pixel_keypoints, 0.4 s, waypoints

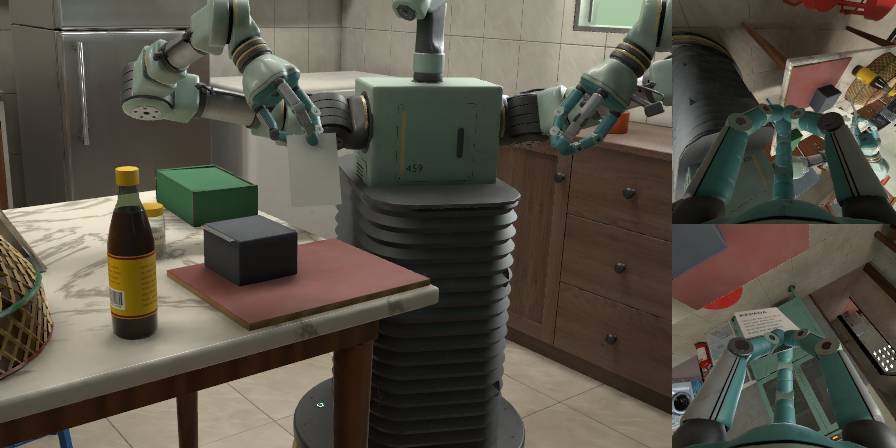R -41 -129 1238, 55 82 -15, 77 -57 -26, 0, tips 0 -6 147, 5 3 145, -8 6 145. L 365 -129 1288, -61 79 11, -23 -4 -97, 0, tips 0 7 146, 7 -4 147, -7 -4 147. Base. Camera 453, 2 -96 -27

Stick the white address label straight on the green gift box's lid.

R454278506484378497495368502t500510495i491494495m508494495 L773289500725378500725380500t500496498i496502498m505502497 B500500500
